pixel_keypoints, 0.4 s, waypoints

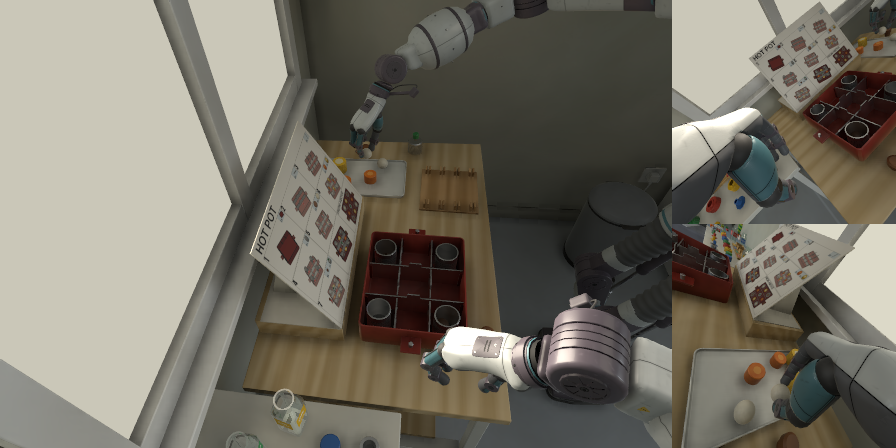R 95 -237 1346, 3 70 72, -75 49 -44, 13, tips 21 34 153, 23 79 155, 9 55 88. L 217 255 709, 9 66 74, 91 26 -34, 44, tips 21 -26 153, 30 -90 155, 6 -90 154. Base. Camera 928, -9 -66 -74

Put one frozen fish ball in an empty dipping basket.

R541340426543390430538394433t500503499i500497499m500500500 L639677500646735501611715499t500500500i500500500m500500500 B500500500
